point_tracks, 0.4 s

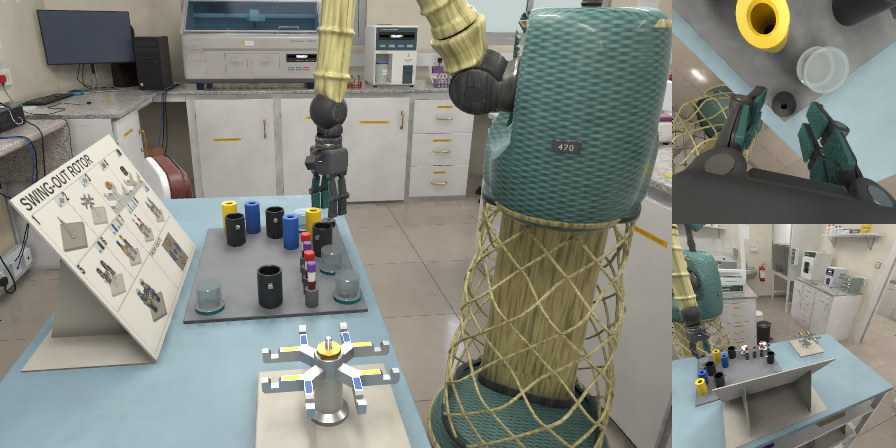R -18 -44 1227, 0 93 37, -65 -28 71, 52. Camera 475, 1 -93 -37
0: (327.7, 157.1, 1.183)
1: (337.4, 208.8, 1.202)
2: (318.7, 201.3, 1.252)

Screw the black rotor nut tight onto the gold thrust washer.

0: (327.5, 162.4, 1.188)
1: (337.2, 213.8, 1.206)
2: (318.5, 206.2, 1.257)
